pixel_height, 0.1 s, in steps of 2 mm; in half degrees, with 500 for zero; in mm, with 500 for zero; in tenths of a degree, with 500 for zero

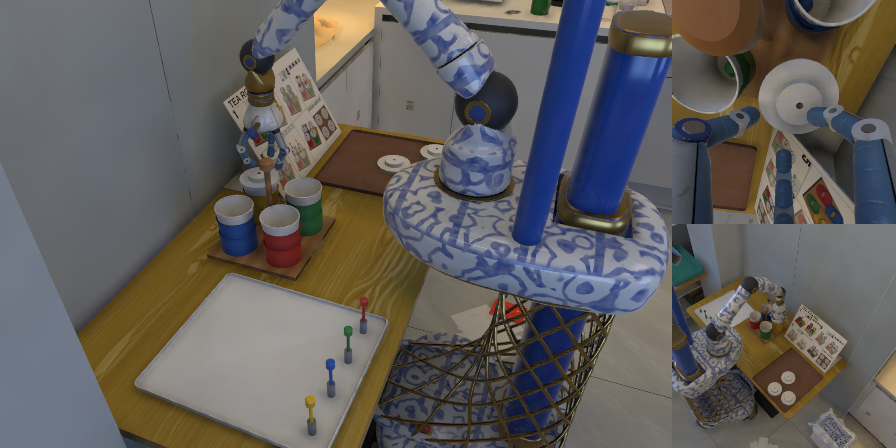R -175 658 1138, -1 100 1, -79 -1 62, 53, tips 0 -36 146, 29 17 145, -30 17 146. Base. Camera 1558, -1 60 80, 100 1 0

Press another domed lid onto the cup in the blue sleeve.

R283153449500500500507t500497501i504502501m496502501 B500500500
